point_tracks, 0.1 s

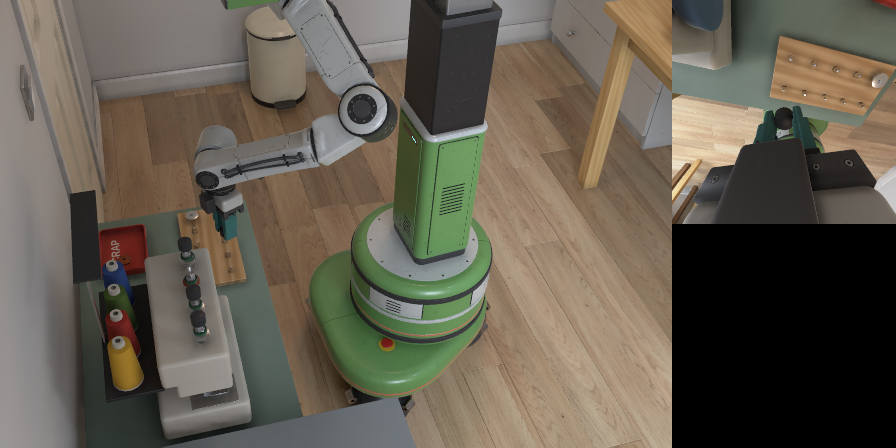R -242 11 1823, 0 73 68, -61 -54 58, 26. Base. Camera 2128, 0 -73 -69
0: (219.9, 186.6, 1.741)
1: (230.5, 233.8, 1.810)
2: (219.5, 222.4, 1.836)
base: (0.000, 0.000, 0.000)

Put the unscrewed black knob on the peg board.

0: (221.8, 199.7, 1.767)
1: (228.4, 242.7, 1.843)
2: (224.9, 237.2, 1.856)
